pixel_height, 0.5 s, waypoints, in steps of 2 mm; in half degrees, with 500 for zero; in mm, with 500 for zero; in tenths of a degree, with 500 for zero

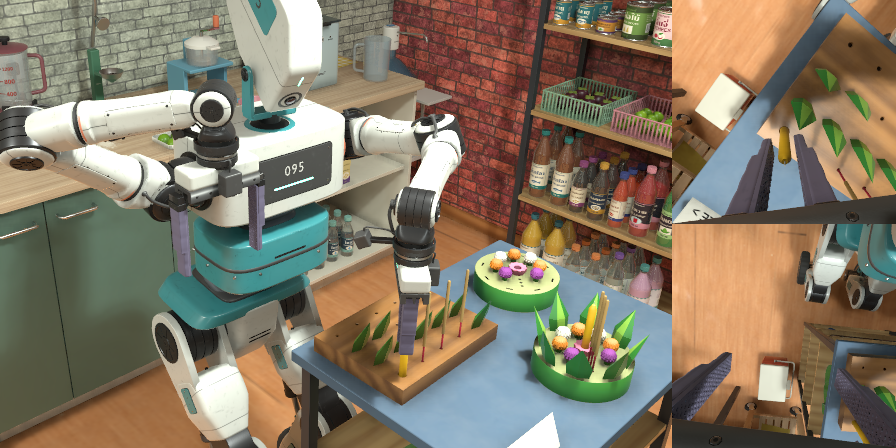R -170 645 1129, 0 100 0, 75 0 66, 128. L 144 806 1122, 0 100 0, -1 0 100, 26. Base. Camera 1752, 1 46 89, 100 -3 0

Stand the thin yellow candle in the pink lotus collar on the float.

L404347466500500500474 B500500500
